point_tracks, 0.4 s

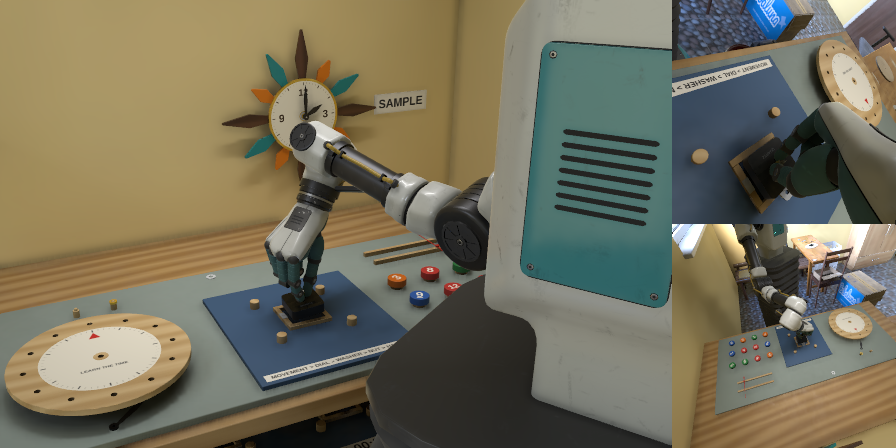R -53 108 1149, 3 89 45, -61 37 -70, 0, tips 15 38 124, 17 55 126, 6 44 66, -10 42 59, -21 41 53. Base. Camera 590, 0 -93 -37
0: (298.0, 223.7, 1.096)
1: (305.7, 287.9, 1.157)
2: (297.7, 293.3, 1.142)
3: (0.015, 0.038, 0.124)
4: (0.017, 0.055, 0.126)
5: (0.006, 0.044, 0.066)
6: (-0.010, 0.042, 0.059)
7: (-0.021, 0.041, 0.053)
base: (0.000, 0.000, 0.000)

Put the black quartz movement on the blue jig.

0: (296.0, 229.5, 1.096)
1: (304.2, 292.6, 1.159)
2: (296.3, 298.2, 1.145)
3: (0.016, 0.043, 0.122)
4: (0.018, 0.049, 0.124)
5: (0.007, 0.044, 0.066)
